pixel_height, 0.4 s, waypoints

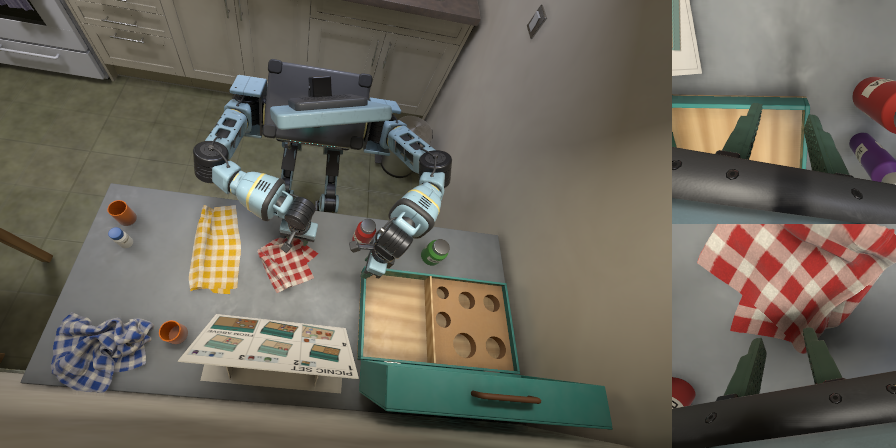R 9 1033 424, 0 100 0, -98 0 19, 40. L 226 950 313, -13 99 -3, 30 7 95, 46. Base. Camera 1111, 12 90 43, 99 -13 0

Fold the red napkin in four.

R308246046500542500500 L366266161 B500500500
